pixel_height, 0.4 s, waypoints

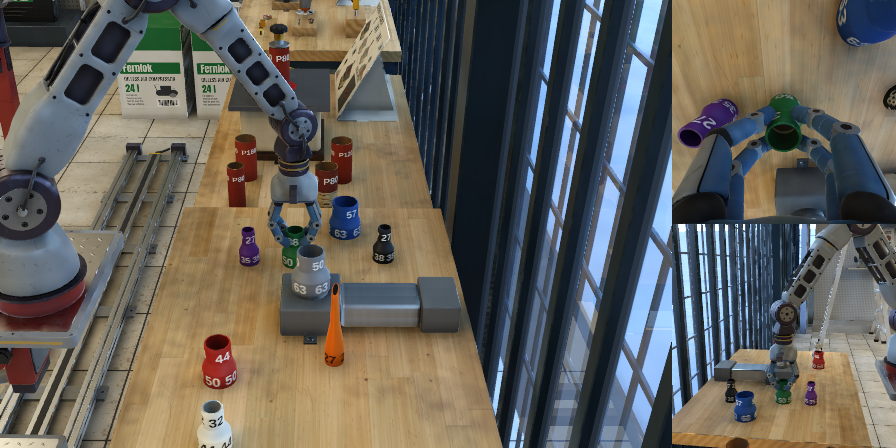R -71 833 1374, 1 100 0, 100 -1 0, 15, tips 18 -16 146, 18 15 146, -18 16 146, -18 -16 146. Camera 896, 1 50 86, 100 -1 0

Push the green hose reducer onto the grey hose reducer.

R294218102500500500485t500511496i500485494m500485494r500516494
